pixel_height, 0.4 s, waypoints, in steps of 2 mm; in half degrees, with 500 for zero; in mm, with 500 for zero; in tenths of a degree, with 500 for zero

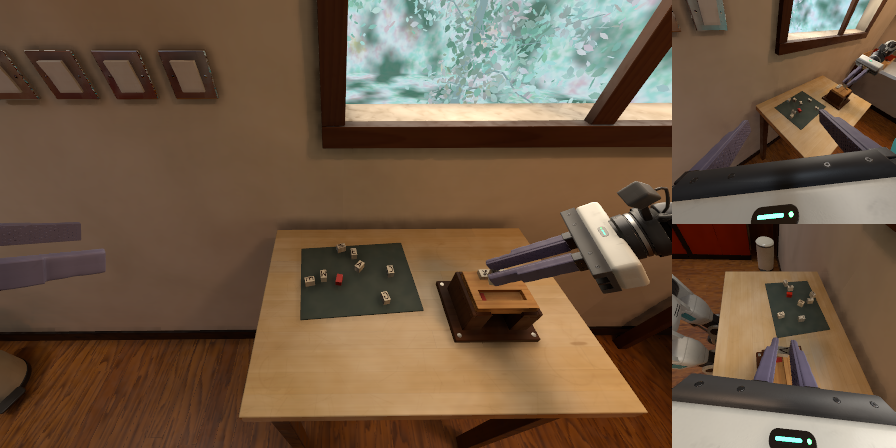R 286 393 284, -69 71 17, 25 0 97, 21. L -306 240 211, 63 50 59, 77 -27 -58, 128. Base. Camera 1348, 0 70 72, 100 0 0

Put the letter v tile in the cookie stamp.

R525280466500472499491 L077244554
